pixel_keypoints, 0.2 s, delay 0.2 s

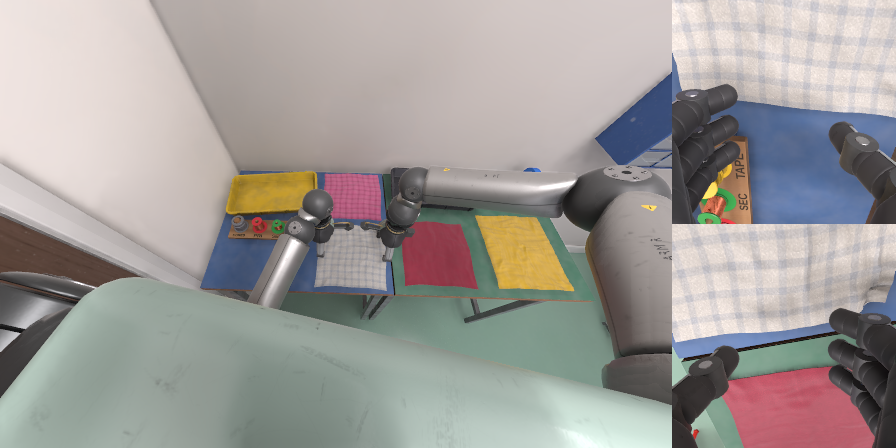R 166 75 754, 0 47 88, 12 -87 47, 64, tips 0 -42 145, 23 39 147, 0 39 147, -23 41 147. L -44 62 760, 0 47 88, -7 88 -47, 65, tips 0 42 145, 23 -40 147, 0 -40 147, -23 -40 147. Base. Camera 776, 0 -52 -85

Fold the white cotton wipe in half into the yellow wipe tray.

R552519579545560561545525568t500500500i500500500m500500500r500500500 L485512579486550568488522562t500500500i500501500m500500500r500500500 B500500500
